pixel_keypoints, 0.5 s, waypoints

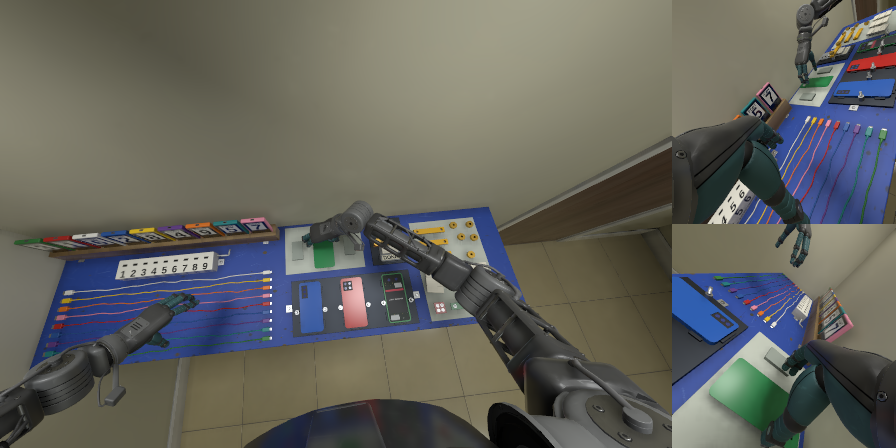R -48 62 801, -3 29 96, -99 11 -6, 86, tips 15 -4 125, 23 98 126, 6 98 125, -10 40 66. L -423 266 608, 0 37 93, -44 84 -33, 96, tips 15 12 123, 21 -106 124, 4 -106 125, -13 -107 122. Base. Head -9 69. Camera 818, 0 -36 -93

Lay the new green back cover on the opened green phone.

R485513517501522515470528515t500500500i500500500m500500500r500499499 L309648500 B500500500 E499500
